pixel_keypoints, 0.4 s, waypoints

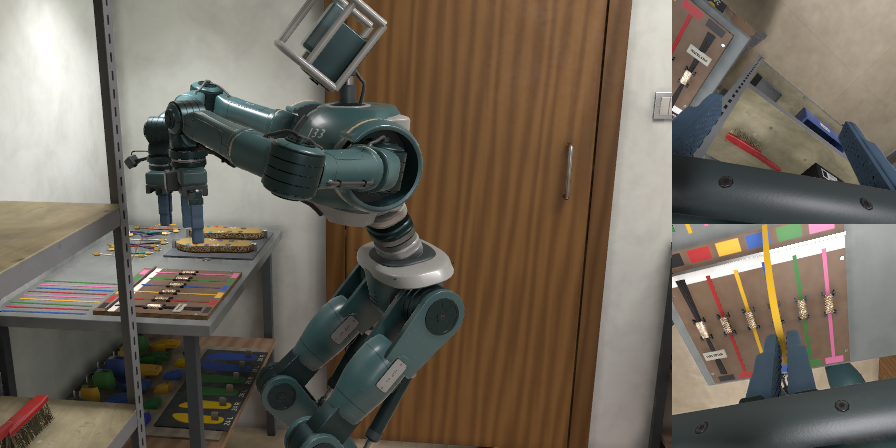R -396 -10 1656, 0 97 25, 11 -25 96, 7. L -269 9 1335, 0 97 26, 34 24 -91, 110. Base. Camera 582, 0 -97 -26

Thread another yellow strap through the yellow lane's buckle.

R361428459363508460366503460 L353412500 B500500500
